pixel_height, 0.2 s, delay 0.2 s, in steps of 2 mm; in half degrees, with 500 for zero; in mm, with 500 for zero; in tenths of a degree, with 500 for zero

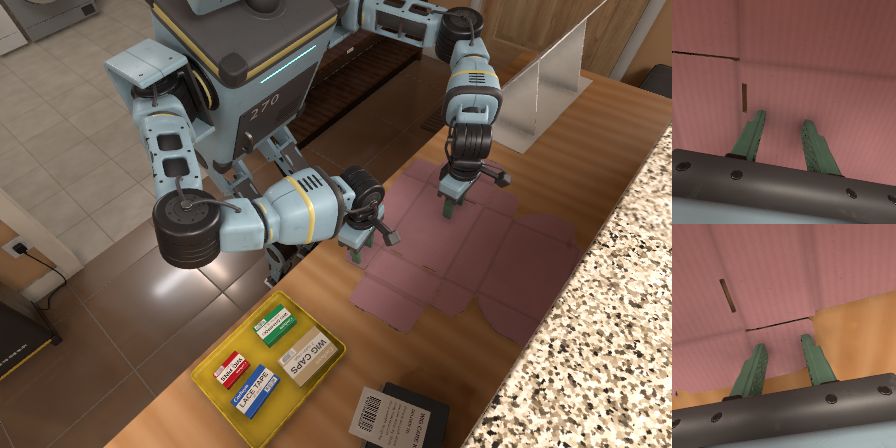R 6 775 496, 0 100 0, -56 0 -83, 40. L 230 775 611, 0 100 -1, -66 -1 -75, 42. Base. Camera 1590, -6 80 59, 100 7 0

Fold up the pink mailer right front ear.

R358245401500512501500 L453207406500500501500 B500500500
